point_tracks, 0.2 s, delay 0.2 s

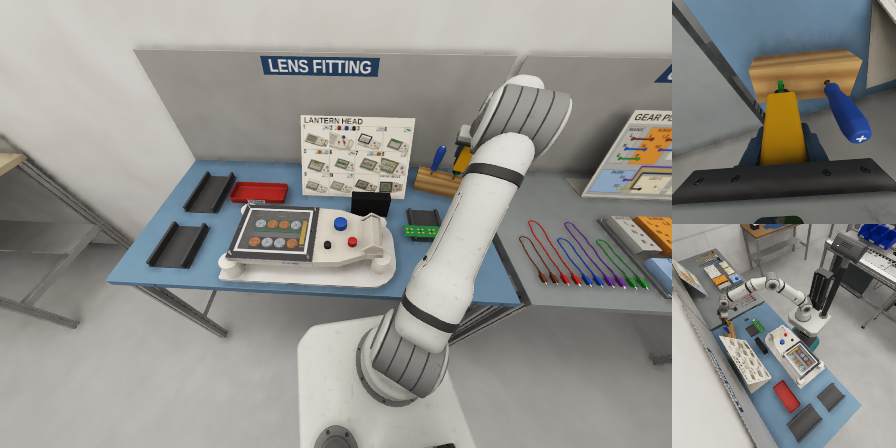R 474 -255 825, 14 29 95, -93 -28 23, 42. Base. Head -8 51. Camera 641, 0 -63 -78
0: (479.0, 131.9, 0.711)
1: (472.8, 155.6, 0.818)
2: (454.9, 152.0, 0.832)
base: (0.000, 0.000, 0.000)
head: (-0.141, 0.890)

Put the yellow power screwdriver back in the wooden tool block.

0: (478.7, 132.2, 0.712)
1: (474.6, 156.2, 0.817)
2: (452.8, 151.9, 0.835)
